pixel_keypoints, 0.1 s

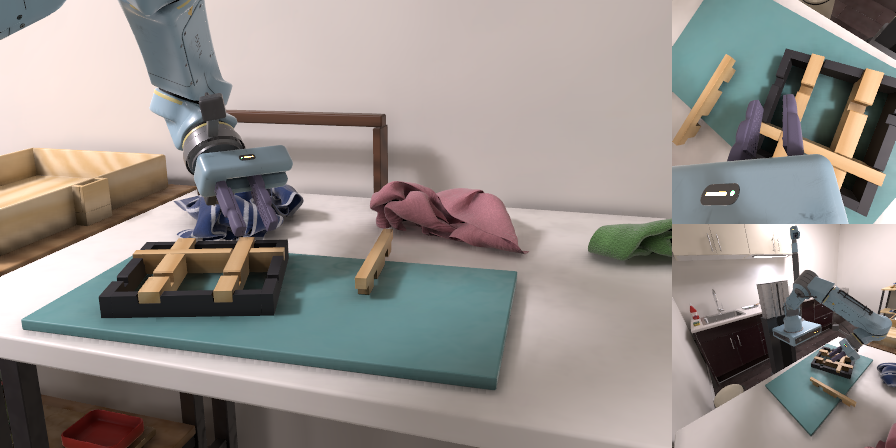R -99 -2 754, 38 78 -49, -88 15 -44, 25. Camera 294, -3 -96 -29

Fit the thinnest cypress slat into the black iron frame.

R369376492434489505397501497
